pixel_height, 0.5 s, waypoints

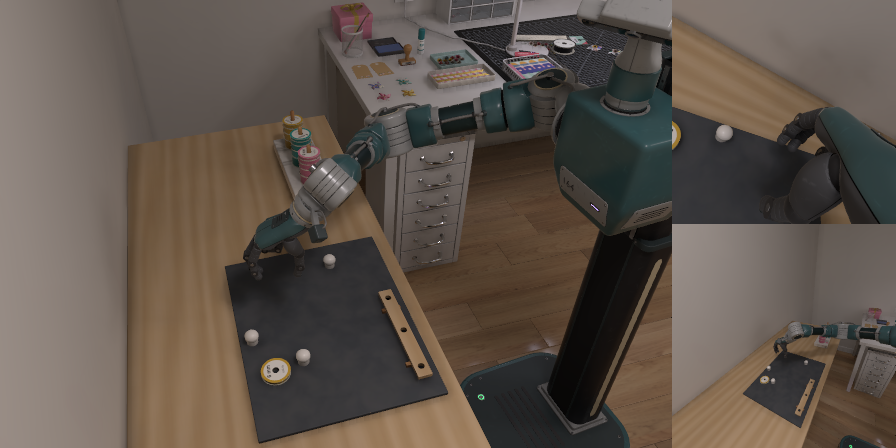R -133 813 828, -2 100 -1, -100 -2 1, 59, tips 15 9 124, 24 84 125, 7 84 125, -10 40 66, -22 39 60. Base. Camera 948, -2 64 76, 100 3 0

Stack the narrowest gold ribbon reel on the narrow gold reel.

R273350064500507500500t500500500i500500500m500500500r500500500l500500499 B500500500
